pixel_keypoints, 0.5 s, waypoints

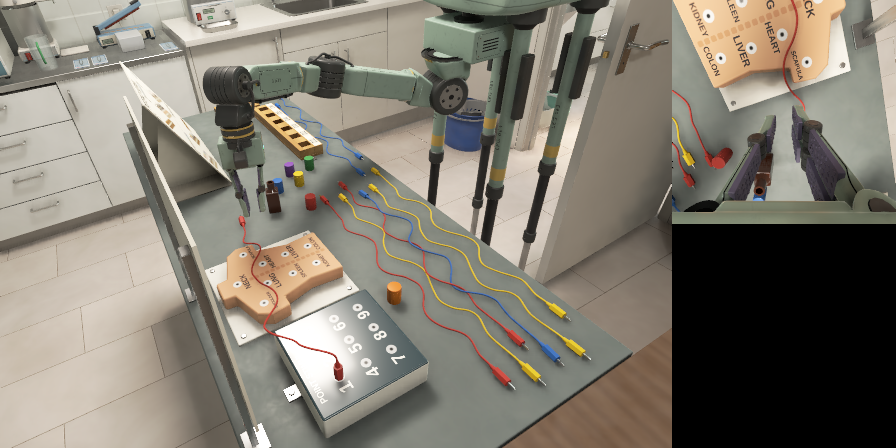R -175 -43 919, 9 86 49, -98 16 -10, 20. Base. Camera 611, -7 -79 -60

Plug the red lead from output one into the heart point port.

R389387552410455564392461560
